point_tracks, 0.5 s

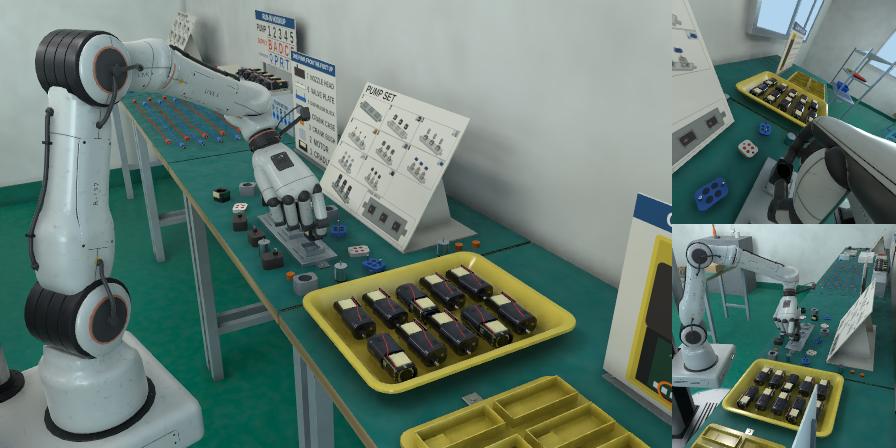R -50 19 1244, 19 86 48, 46 35 -82, 16, tips 24 41 154, 24 92 156, 9 64 89, -14 60 80, -31 60 72. Base. Camera 585, -2 -91 -42
0: (297.7, 179.9, 1.187)
1: (307.0, 229.0, 1.259)
2: (314.4, 235.4, 1.229)
3: (0.024, 0.041, 0.154)
4: (0.024, 0.092, 0.156)
5: (0.009, 0.064, 0.089)
6: (-0.014, 0.060, 0.080)
7: (-0.031, 0.060, 0.072)
base: (0.000, 0.000, 0.000)

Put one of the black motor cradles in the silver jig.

0: (297.4, 185.5, 1.193)
1: (307.6, 235.5, 1.258)
2: (311.7, 239.3, 1.242)
3: (0.026, 0.053, 0.150)
4: (0.026, 0.080, 0.152)
6: (-0.014, 0.060, 0.079)
7: (-0.030, 0.059, 0.072)
